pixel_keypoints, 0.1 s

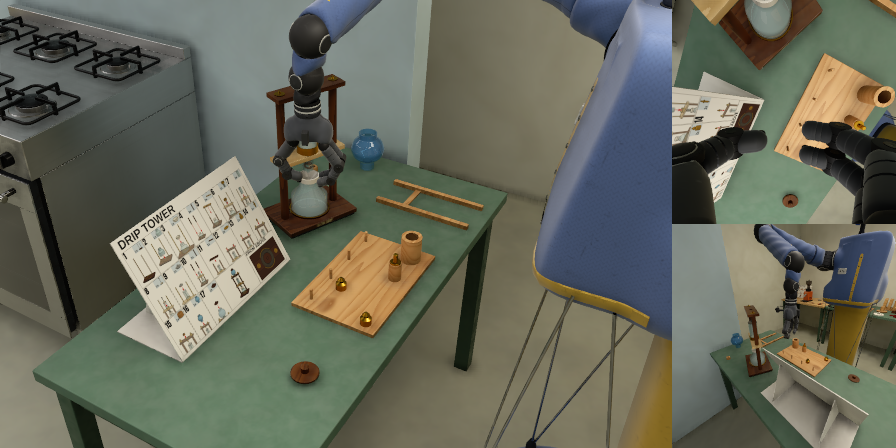R -61 -102 1708, 1 81 58, 99 7 -13, 36, tips 0 -30 158, 15 28 160, -15 28 160. Base. Camera 1136, 0 -82 -57

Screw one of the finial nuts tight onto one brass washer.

R479403502470468501490469504t500500500i500500500m500500500
